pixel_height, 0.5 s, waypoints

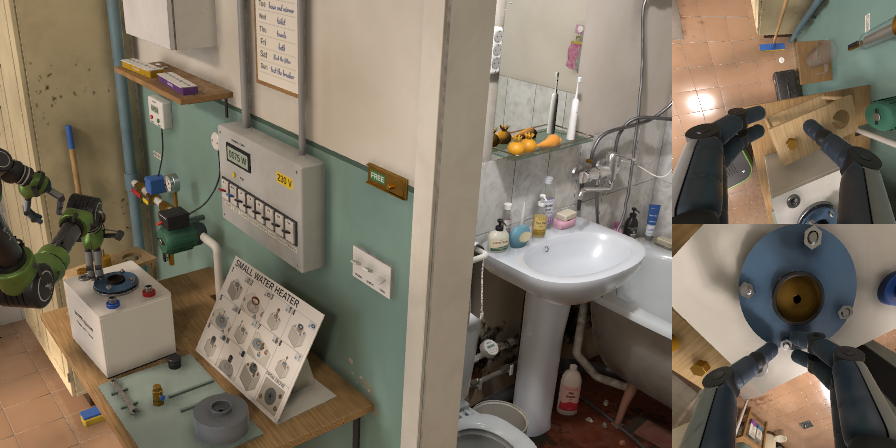R -662 969 1866, 0 100 0, 18 0 -98, 13, tips 0 -15 145, 12 15 147, -12 15 147. L -867 886 2090, 11 94 33, 91 -22 35, 42, tips 0 30 146, 12 -28 146, -12 -29 147. Base. Camera 1207, 0 40 92, 100 -1 0

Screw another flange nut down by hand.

R097272238499455500499t500500500i500499500m500499500 L048213322500500500501t500500499i500500500m500500500 B500500500
